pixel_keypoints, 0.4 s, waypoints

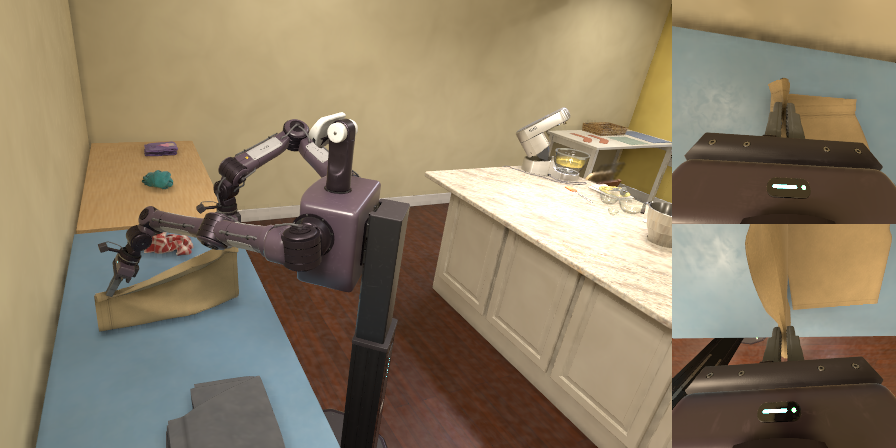R -383 70 1650, -8 90 42, -45 -41 79, 8. L -739 221 1530, -51 85 14, -44 -40 80, 6. Base. Camera 1846, 8 -90 -42

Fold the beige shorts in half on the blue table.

R391482500393530502391526497 L291553500275595502275603497 B500500500
